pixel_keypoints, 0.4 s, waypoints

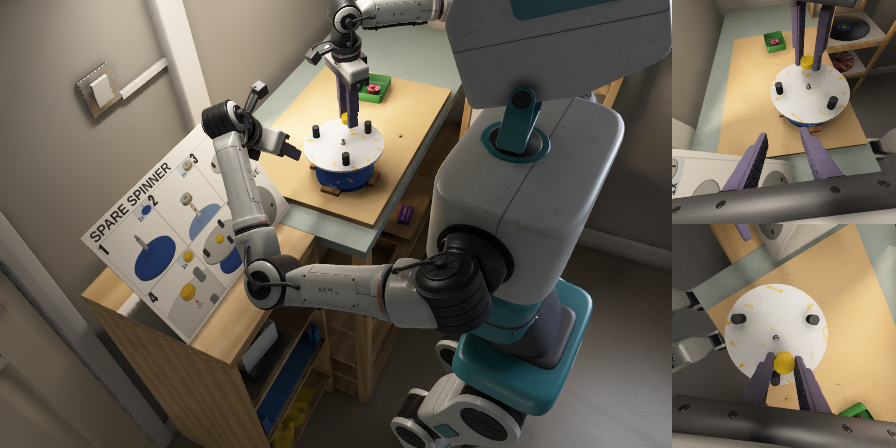R 30 -257 1260, 5 67 74, -44 -65 62, 32. L -117 -164 1170, 32 7 94, 90 30 -33, 53. Base. Camera 1783, -5 -67 -74

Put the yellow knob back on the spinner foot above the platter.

R504298497509368501503356493 L423372500461396501433384500 B500500499
